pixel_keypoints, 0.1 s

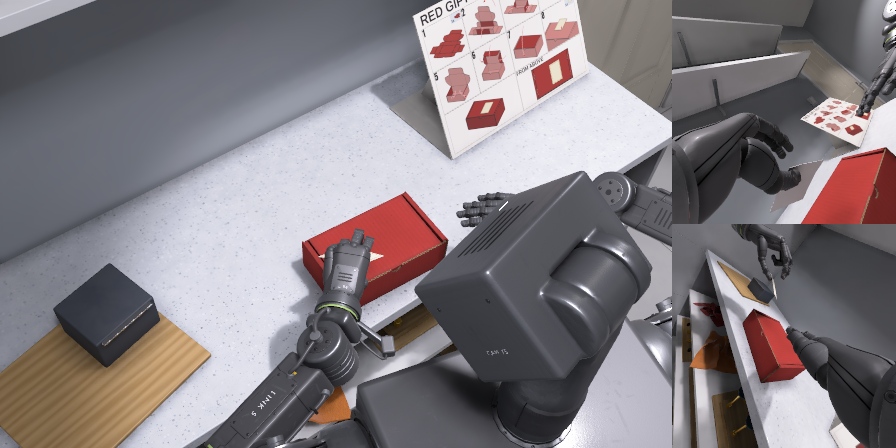R 283 30 1313, -28 54 80, -93 -35 -9, 25, tips 46 87 62, 22 120 81, 3 129 85, -15 123 81, -33 103 71. L 39 47 1198, 14 -20 97, -13 97 22, 23, tips 12 -20 104, 20 -56 105, 5 -55 106, -8 -34 55, -18 -32 50. Base. Camera 2021, 1 -61 -79

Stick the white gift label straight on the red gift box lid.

R701466500678532500657520500i500501500m500500500r500501499l500500500 L515575499523566500528522499t500500501r500500500l500500500 B500500500
